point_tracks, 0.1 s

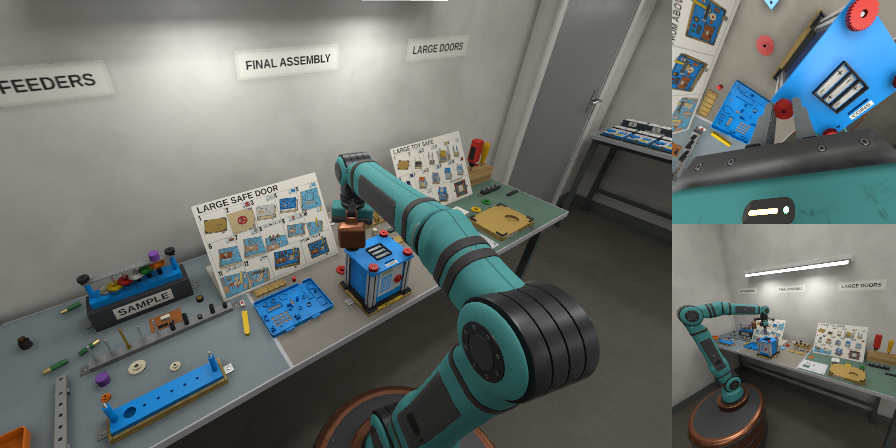R 44 47 970, -1 83 56, 100 6 -7, 24. Base. Camera 771, 1 -83 -56
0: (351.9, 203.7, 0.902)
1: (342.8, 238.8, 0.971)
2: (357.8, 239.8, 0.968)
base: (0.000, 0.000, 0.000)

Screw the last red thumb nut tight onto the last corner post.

0: (351.6, 204.1, 0.902)
1: (346.6, 239.5, 0.970)
2: (353.6, 239.9, 0.969)
